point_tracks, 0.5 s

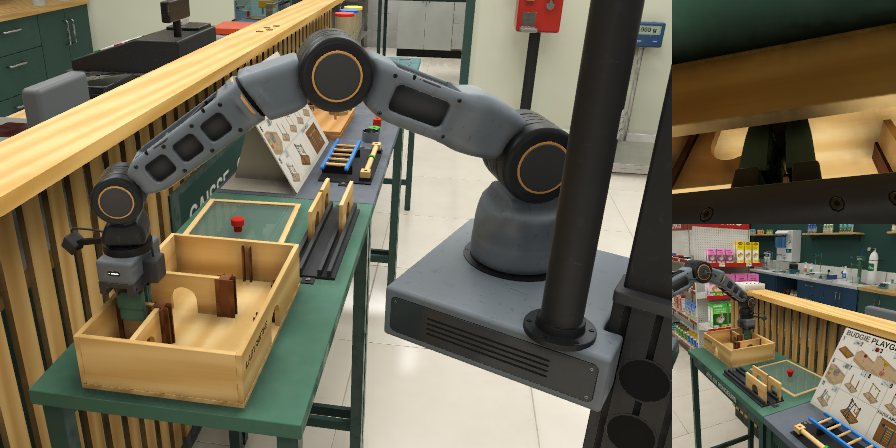R -301 128 1001, -1 91 41, 17 -40 90, 7. Base. Camera 600, 1 -91 -41
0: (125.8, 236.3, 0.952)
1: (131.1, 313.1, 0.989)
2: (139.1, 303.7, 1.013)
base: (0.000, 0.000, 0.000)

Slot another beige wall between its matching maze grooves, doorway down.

0: (125.5, 235.8, 0.952)
1: (129.2, 314.6, 0.984)
2: (140.4, 301.4, 1.018)
